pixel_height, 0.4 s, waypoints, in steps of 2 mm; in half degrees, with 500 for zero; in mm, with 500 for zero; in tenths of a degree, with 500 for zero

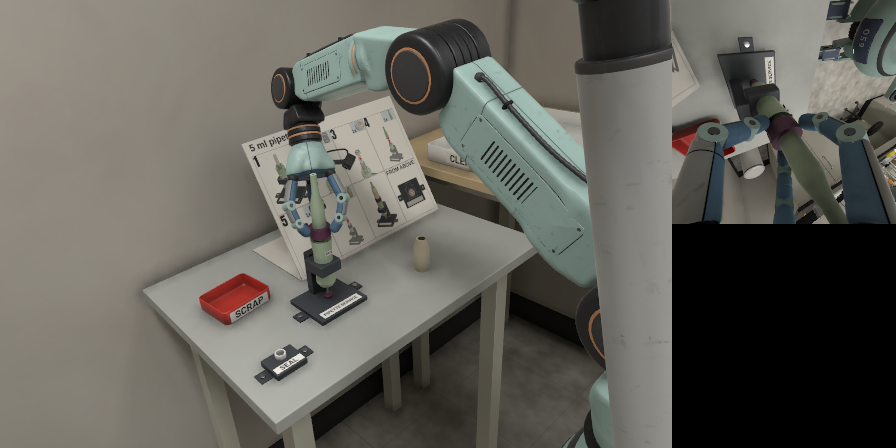R -71 431 831, 8 87 -49, 12 -50 -86, 40, tips 0 -27 146, 24 14 147, -24 15 147. Base. Camera 1351, -4 46 89, 100 10 0

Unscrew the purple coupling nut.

R318222464500500500504t500498500i501501500m498501500 B500500500
